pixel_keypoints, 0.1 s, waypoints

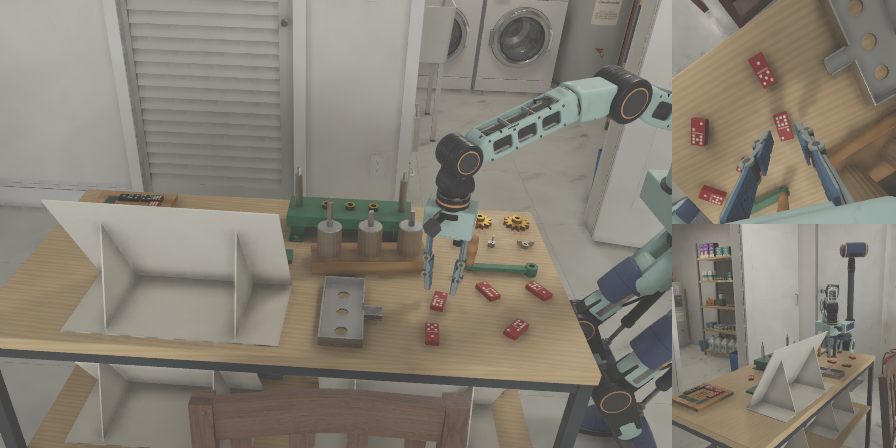R 216 116 1251, -2 86 51, -94 -19 28, 40. Base. Camera 794, 3 -86 -51

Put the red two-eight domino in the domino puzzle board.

R612509499618588499589579499 B500501500
